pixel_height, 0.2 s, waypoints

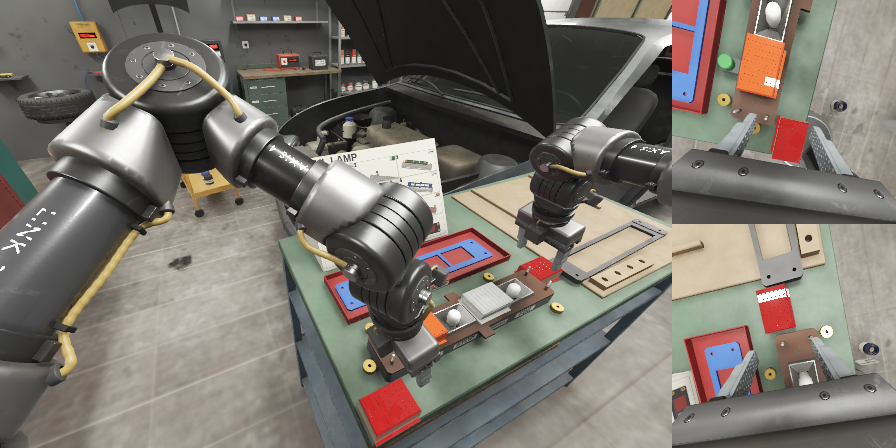R 473 442 492, 28 95 13, 42 0 -91, 74. L 115 444 248, 25 96 12, 42 0 -91, 74. Base. Camera 556, 0 59 81, 100 0 0

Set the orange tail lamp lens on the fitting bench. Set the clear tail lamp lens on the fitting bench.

R510271111489501522500 L422317109489501526500 B500500500
